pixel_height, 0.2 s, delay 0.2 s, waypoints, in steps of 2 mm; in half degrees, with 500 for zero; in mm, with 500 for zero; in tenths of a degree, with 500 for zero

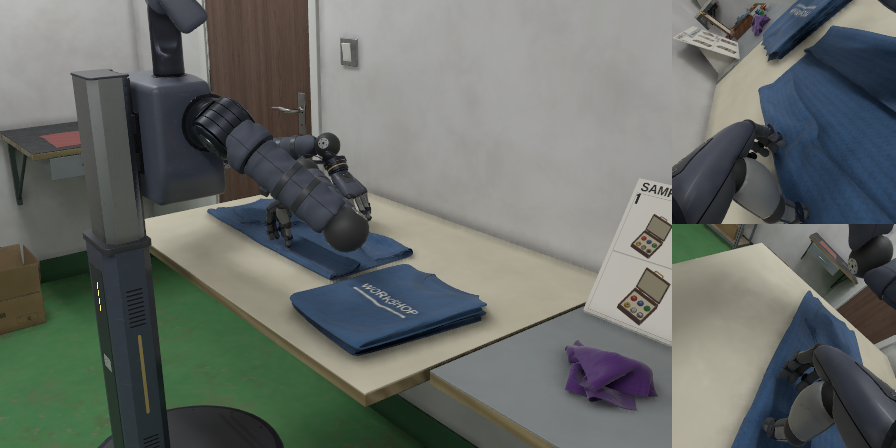R -158 658 1823, -1 100 1, -58 -1 81, 53, tips 15 11 125, 20 80 125, 4 80 125, -12 74 122, -27 77 109. L 20 658 1956, 2 100 -1, -58 2 81, 77, tips 15 -1 125, 21 -93 125, 4 -94 126, -12 -94 122, -27 -92 108. Base. Camera 1489, -1 32 95, 100 2 0

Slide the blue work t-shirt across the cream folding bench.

R281233422500500501506t500497500i501506500m500505500r500511500l500509500 L348216422499500501501t501500500i500500500m500500499r500500500l499497498 B500500500
